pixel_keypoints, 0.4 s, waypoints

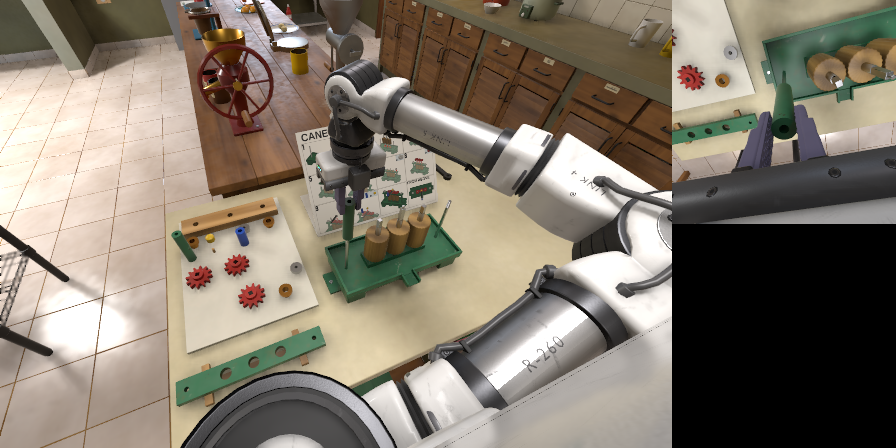R 25 -37 570, 0 66 75, 93 -28 25, 23. Base. Head -22 49. Camera 680, 0 -66 -75

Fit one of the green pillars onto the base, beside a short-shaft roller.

R514402514507478517516474506
